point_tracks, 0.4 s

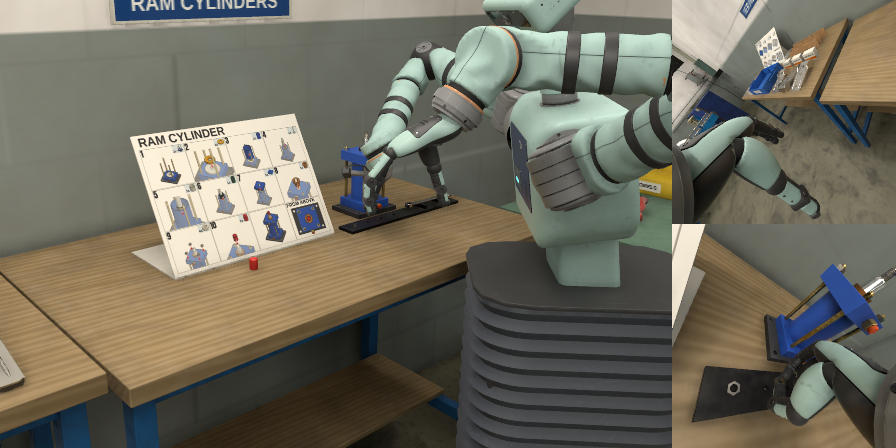R 82 -30 1730, -2 94 33, -3 -33 94, 2, tips 15 28 90, 15 49 91, 5 36 56. L 90 -28 895, -1 94 33, 96 -7 25, 81, tips 13 10 103, 18 -89 104, 3 -90 105. Base. Camera 576, 1 -94 -33
0: (370.3, 162.7, 1.690)
1: (369.0, 212.1, 1.719)
2: (368.4, 209.2, 1.740)
3: (0.015, 0.028, 0.090)
4: (0.015, 0.049, 0.091)
5: (0.005, 0.036, 0.056)
10: (411.0, 105.7, 0.855)
11: (443.3, 198.2, 0.907)
12: (368.3, 203.5, 0.882)
13: (0.013, 0.010, 0.103)
14: (0.018, -0.089, 0.104)
15: (0.003, -0.090, 0.105)
base: (0.000, 0.000, 0.000)

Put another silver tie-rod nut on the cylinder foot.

0: (370.5, 156.6, 1.685)
1: (369.3, 206.1, 1.715)
2: (368.7, 203.6, 1.734)
3: (0.015, 0.035, 0.087)
4: (0.016, 0.042, 0.088)
5: (0.005, 0.036, 0.054)
10: (410.6, 105.8, 0.856)
11: (443.0, 198.4, 0.908)
12: (368.0, 203.6, 0.882)
